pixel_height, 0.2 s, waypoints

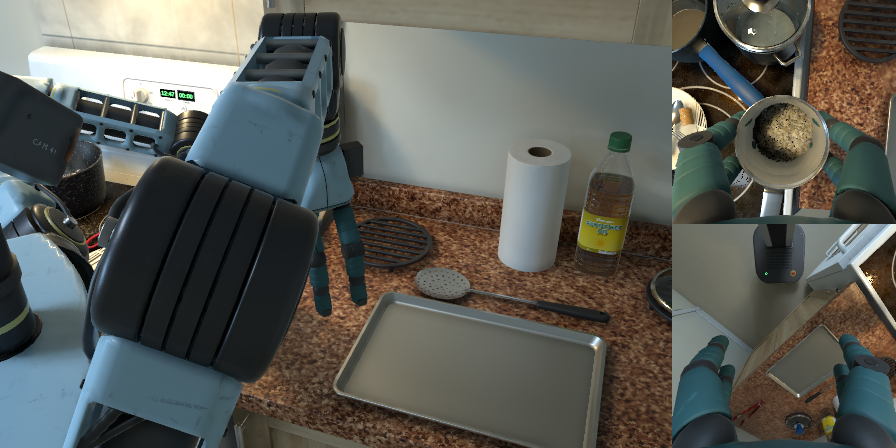R -37 413 579, 0 100 0, -39 0 92, 112, tips 19 -66 131, 19 66 131, -19 66 131, -19 -66 131. L -204 646 1017, 12 93 34, 95 -1 -31, 62, tips 19 37 131, 19 -41 131, -19 -40 131, -19 38 131. Camera 797, -2 54 84, 100 4 0

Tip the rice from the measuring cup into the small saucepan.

R315260383500500500500 L223209156498482497485t500488498i500517498m500517498r500483497
